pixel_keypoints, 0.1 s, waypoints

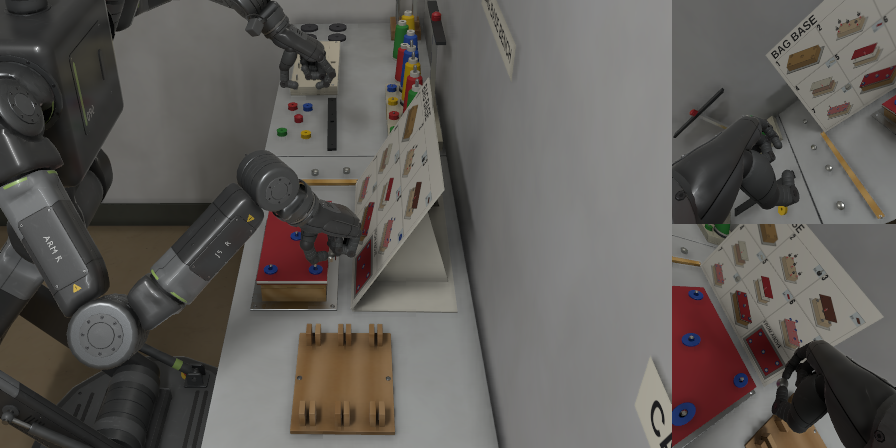R -6 59 1199, 3 81 58, 88 -29 37, 4, tips 18 33 106, 19 59 108, 7 45 63, -10 42 57, -22 42 51. L -60 -278 1534, 2 81 58, -100 0 4, 21, tips 17 -22 106, 17 -72 107, 6 -44 74, -10 -40 66, -21 -39 60. Base. Camera 862, -2 -81 -58

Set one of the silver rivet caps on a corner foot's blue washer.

R477453530475545529485539527t500504497i501493497m500500500r501499501l501499501 L468217501463300500479300501i500501500m500500500r500500499l499500499 B500500500
